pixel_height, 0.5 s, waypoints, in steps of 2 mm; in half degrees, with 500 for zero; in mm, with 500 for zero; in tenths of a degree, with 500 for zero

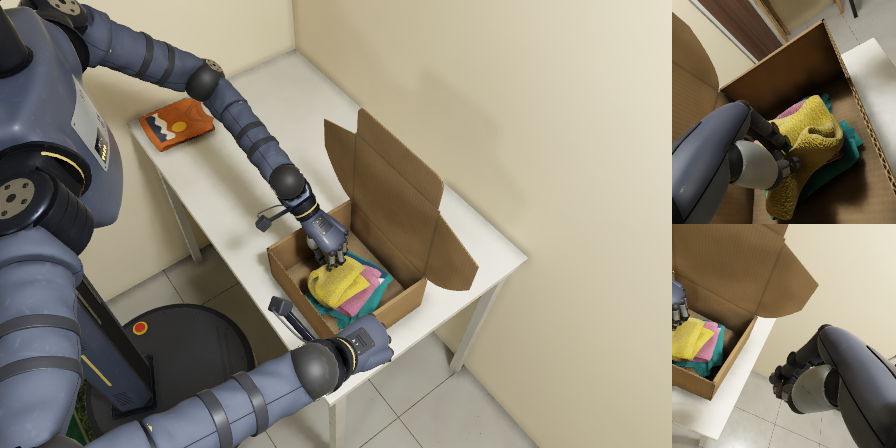R 32 849 366, -5 97 22, 81 -9 58, 0, tips 13 42 123, 22 49 125, 4 51 125, -13 51 121, -28 53 109. L -22 1057 653, 5 100 -5, -78 7 62, 1, tips 19 -39 124, 20 -57 127, 5 -52 125, -13 -47 122, -28 -49 110. Base. Camera 1933, 0 81 59, 100 0 0

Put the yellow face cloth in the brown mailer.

R355343542500500500500t501503500i500502500m500500500r500499500l500500500 L325264432501500501499t498476489i500518493m500505497r500500500l500500500 B500500500
